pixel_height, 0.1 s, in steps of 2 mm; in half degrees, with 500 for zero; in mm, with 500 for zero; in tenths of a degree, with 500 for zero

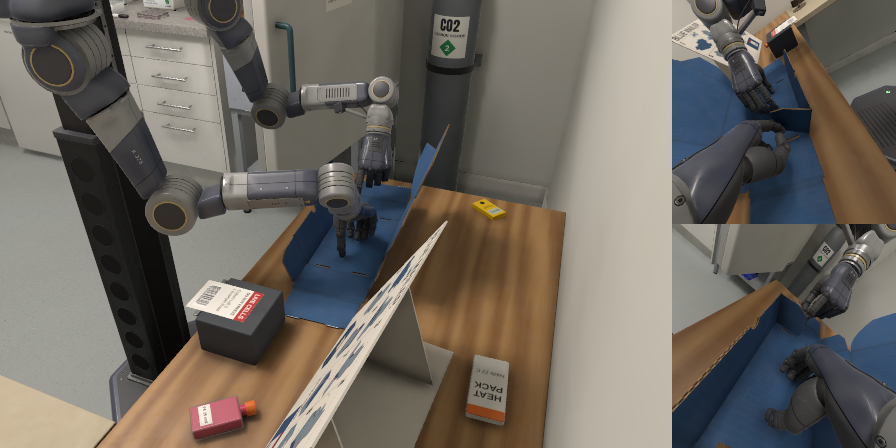R 22 690 960, 0 100 0, 34 0 94, 54, tips 16 11 124, 22 83 125, 4 78 125, -12 81 122, -28 83 109. L 67 666 1154, -7 100 6, 14 -5 99, 0, tips 33 -78 94, 29 -111 121, 5 -40 64, -9 -38 59, -21 -37 54. Base. Camera 1507, 0 56 83, 100 1 0

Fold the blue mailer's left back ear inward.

R346246402500500500485t499507500i499496500m500500500r500500500l500501500 L372179423492487496500t501500500i500501501m500500500r500500500l500500500 B500500500
